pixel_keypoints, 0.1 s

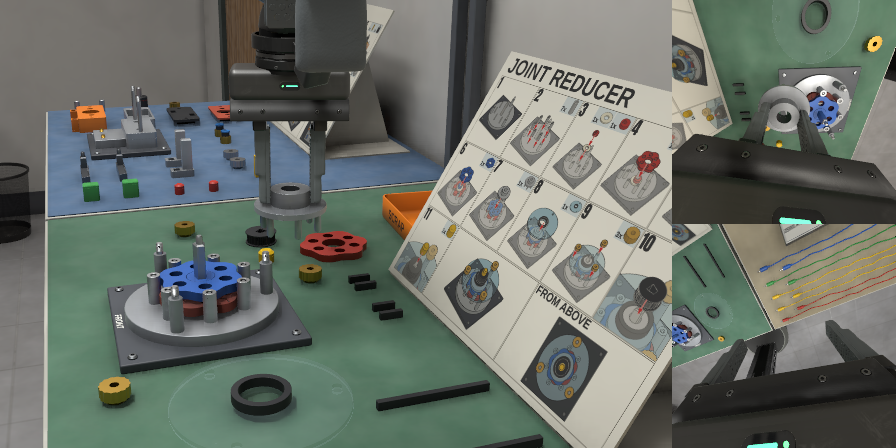R -11 -78 299, -1 94 34, 16 34 -93, 110. L -45 -34 802, -1 94 34, -100 1 -7, 38. Base. Camera 398, 1 -94 -34

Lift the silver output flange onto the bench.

R465038499 L505287486493471489514470485 B500500500
